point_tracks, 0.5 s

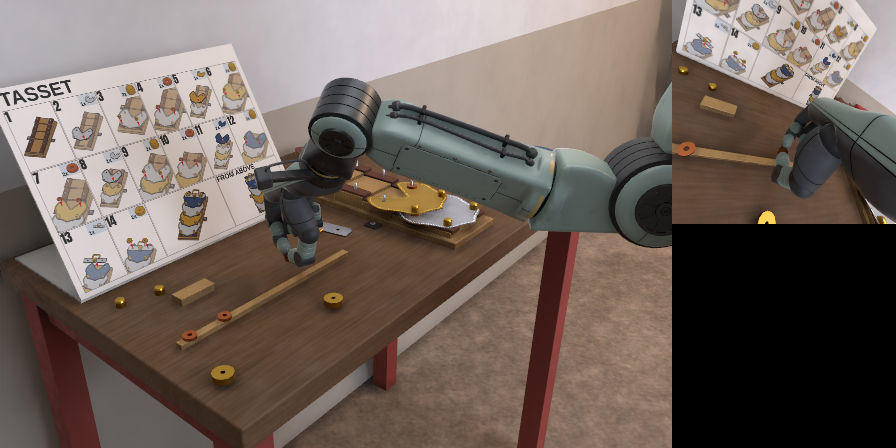R -61 47 919, 0 90 43, -46 -38 80, 3, tips 22 39 129, 25 69 131, 8 53 78, -13 50 70. Base. Camera 1277, -1 -90 -43
0: (288.0, 176.7, 0.868)
1: (294.4, 260.3, 0.910)
2: (287.8, 253.3, 0.929)
3: (0.022, 0.039, 0.129)
4: (0.025, 0.069, 0.131)
5: (0.008, 0.053, 0.078)
6: (-0.013, 0.050, 0.070)
base: (0.000, 0.000, 0.000)

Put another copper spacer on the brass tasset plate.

0: (341.9, 141.4, 0.954)
1: (345.0, 218.8, 0.998)
2: (339.9, 213.7, 1.015)
3: (0.023, 0.043, 0.127)
4: (0.025, 0.066, 0.129)
5: (0.008, 0.053, 0.079)
